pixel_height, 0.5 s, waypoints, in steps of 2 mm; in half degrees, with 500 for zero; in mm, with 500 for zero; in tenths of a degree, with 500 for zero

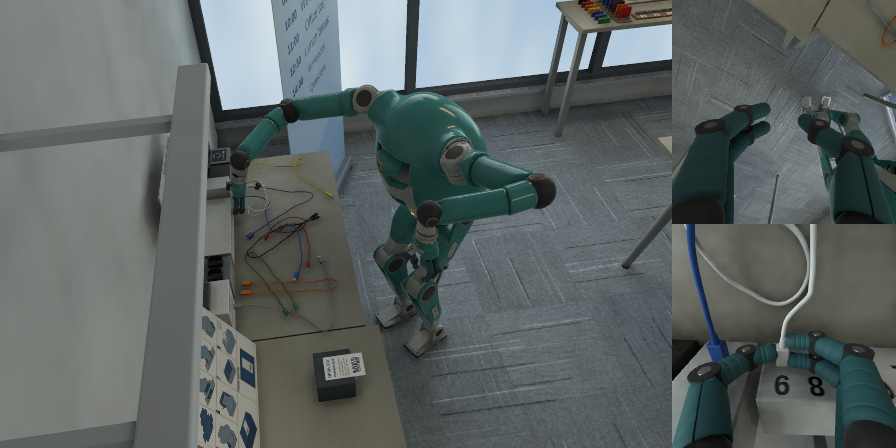R -454 1533 1722, -20 98 -2, 22 2 -97, 6, tips 0 -14 129, 12 8 131, -12 10 131. L 186 1325 1190, -4 100 4, -57 -6 82, 30, tips 0 24 145, 12 -23 146, -12 -23 146. Base. Camera 2312, -3 69 73, 100 5 0

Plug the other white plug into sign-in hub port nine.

R233208390499500500494t500511494i500490495m500489494 L420270493500500500499t500500500i500500500m500499500 B500500500
